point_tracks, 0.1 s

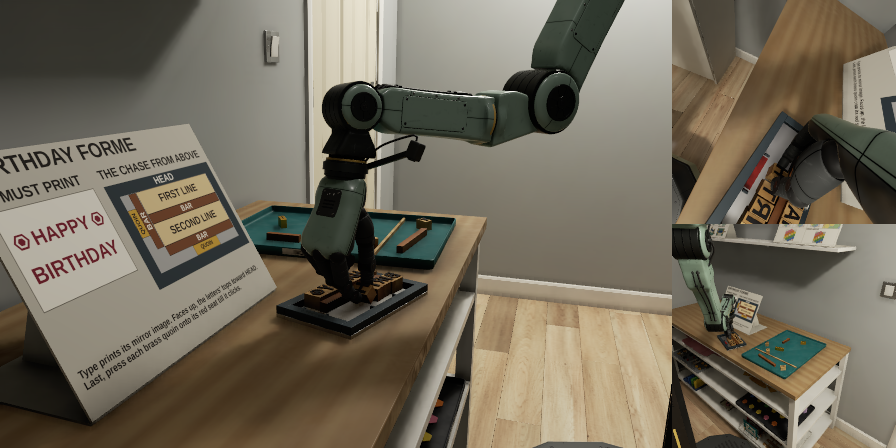R 35 92 913, 28 78 56, -55 61 -58, 6, tips 20 39 148, 22 73 150, 8 54 76, -14 52 67. Base. Camera 349, 0 -97 -24
0: (336.2, 221.3, 0.847)
1: (362.8, 278.6, 0.921)
2: (353.9, 290.0, 0.906)
3: (0.020, 0.039, 0.148)
4: (0.022, 0.073, 0.150)
5: (0.008, 0.054, 0.076)
6: (-0.014, 0.052, 0.067)
base: (0.000, 0.000, 0.000)

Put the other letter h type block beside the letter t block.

0: (336.3, 222.0, 0.847)
1: (361.9, 280.6, 0.919)
2: (354.9, 289.5, 0.908)
3: (0.022, 0.047, 0.146)
4: (0.023, 0.067, 0.148)
